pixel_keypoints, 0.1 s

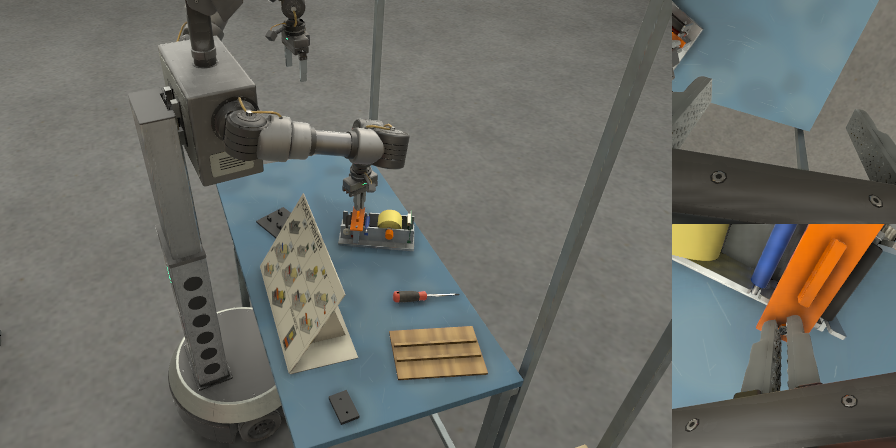R 78 -61 1915, -1 76 65, -82 36 -43, 7. L -127 -490 1810, 0 77 64, -43 -58 69, 110. Base. Camera 2124, 0 -76 -64

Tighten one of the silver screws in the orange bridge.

R523428500526468501518474499 L458214500
